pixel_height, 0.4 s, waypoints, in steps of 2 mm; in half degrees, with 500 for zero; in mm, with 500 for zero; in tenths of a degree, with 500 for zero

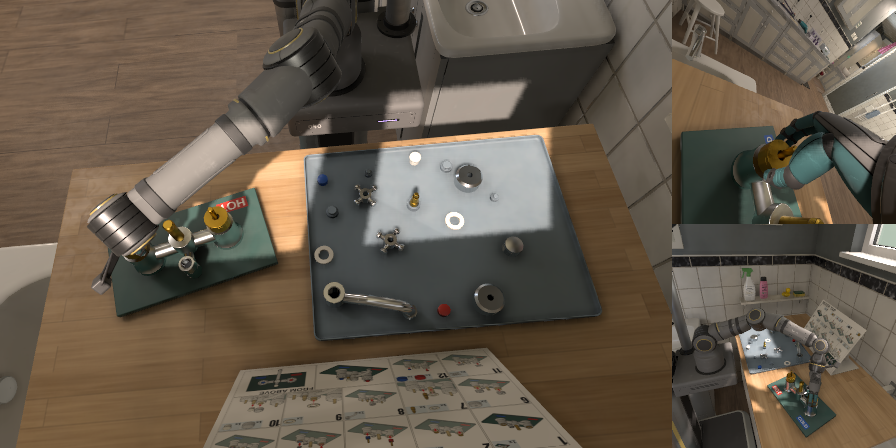R -374 663 269, 0 100 0, -83 0 56, 36, tips 11 14 104, 21 63 105, 6 64 106. Base. Camera 1600, -3 91 41, 100 3 0

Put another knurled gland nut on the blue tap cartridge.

R128244468500487499507t502496500i500504500m500504500 B500500500
